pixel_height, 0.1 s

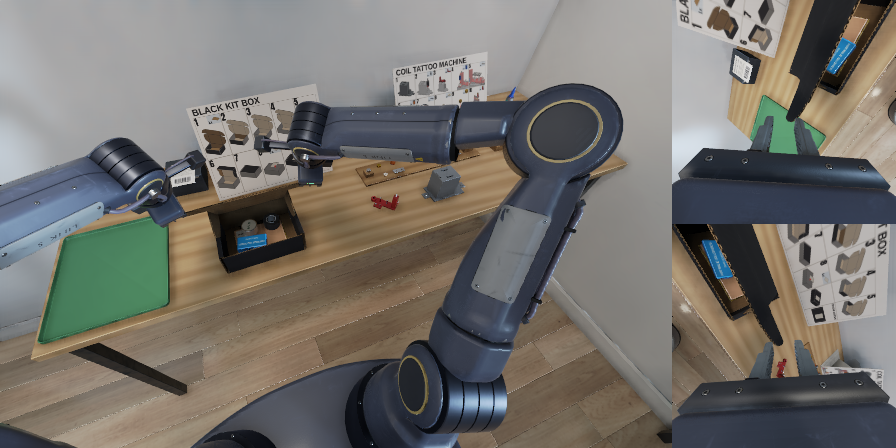R -64 454 520, -12 83 55, -3 -55 83, 30. L -347 455 414, -28 83 48, 52 55 -65, 30. Base. Camera 746, 0 78 62, 100 0 0

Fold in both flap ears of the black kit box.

R308171288502500500500 L170205287501500500500 B500500500
